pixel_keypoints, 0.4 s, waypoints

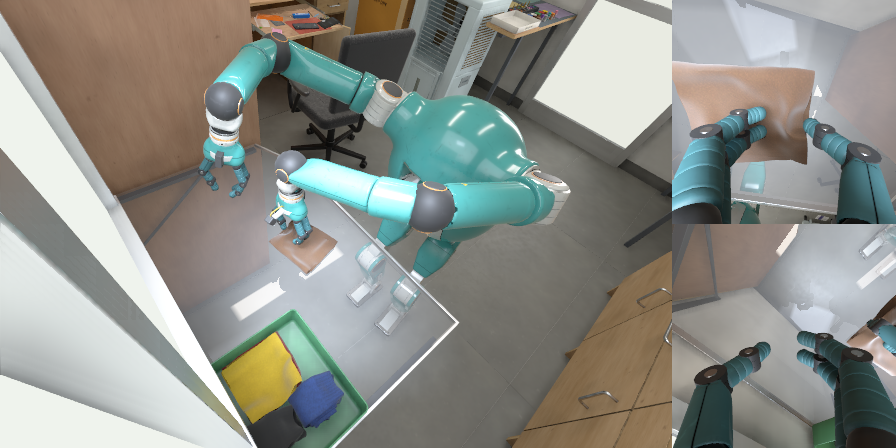R -279 -92 805, -25 64 73, 97 21 15, 29, tips 0 -24 146, 12 22 146, -12 22 147. L -122 21 877, -11 61 78, -76 -56 33, 40, tips 0 30 145, 12 -28 147, -12 -27 147. Base. Camera 1574, 12 -61 -78

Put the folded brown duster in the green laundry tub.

R388386500381442501397447499t500500500i500501500m500500500 L451461506443495507460516504t500501500i500497500m500498500 B500500500
